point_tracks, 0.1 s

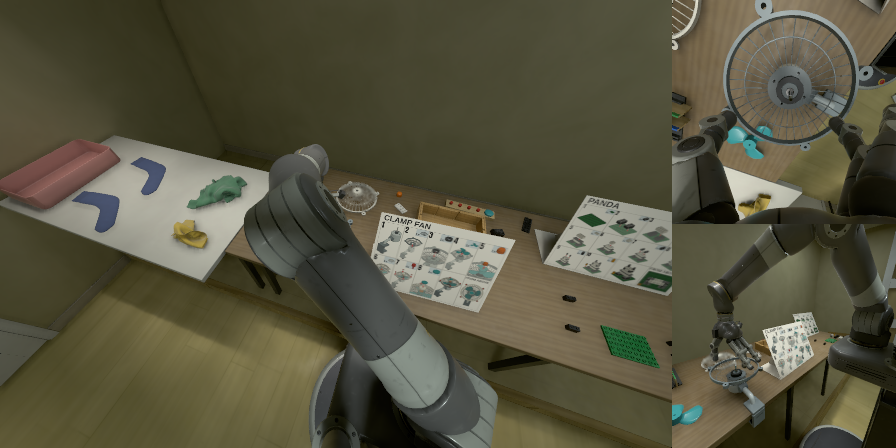R -71 -7 852, -1 60 80, 10 80 -59, 128, tips 0 -78 176, 30 124 157, 0 74 178, -30 125 157. Base. Camera 851, 0 -61 -79
0: (314.1, 199.7, 0.756)
1: (315.4, 206.4, 0.896)
2: (317.3, 237.4, 0.808)
3: (0.000, -0.078, 0.176)
4: (0.030, 0.124, 0.157)
5: (0.000, 0.074, 0.178)
6: (-0.030, 0.125, 0.157)
base: (0.000, 0.000, 0.000)

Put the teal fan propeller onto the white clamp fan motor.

0: (310.7, 198.6, 0.758)
1: (309.9, 206.7, 0.893)
2: (316.7, 233.8, 0.818)
3: (0.000, -0.072, 0.176)
4: (0.030, 0.125, 0.157)
5: (0.000, 0.062, 0.178)
